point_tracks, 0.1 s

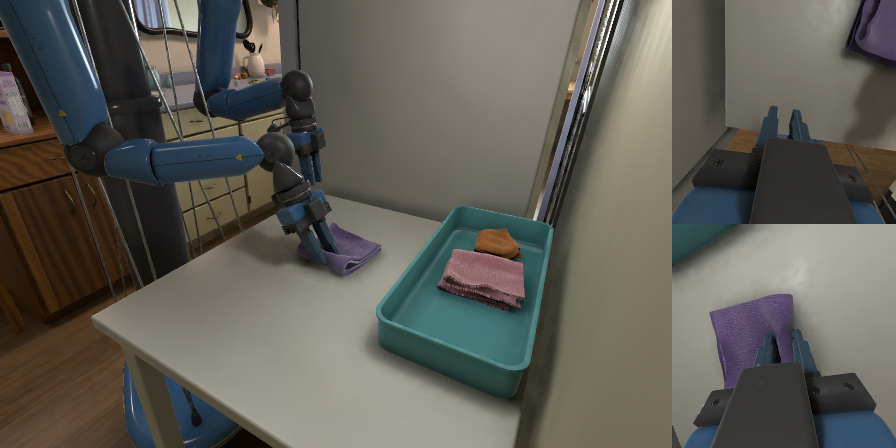R -22 61 755, 42 87 25, -63 48 -61, 26. L -58 -116 954, 15 92 36, -53 39 -76, 20. Base. Camera 1218, 0 -89 -45
0: (298.0, 200.4, 0.725)
1: (331.3, 247.1, 0.769)
2: (316.5, 259.1, 0.741)
10: (303.8, 130.5, 0.910)
11: (307.6, 180.1, 0.939)
12: (316.6, 175.6, 0.969)
base: (0.000, 0.000, 0.000)

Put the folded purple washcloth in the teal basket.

0: (300.2, 201.9, 0.732)
1: (330.4, 250.2, 0.772)
2: (319.9, 258.7, 0.751)
10: (304.0, 130.5, 0.909)
11: (307.9, 180.1, 0.938)
12: (316.8, 175.6, 0.968)
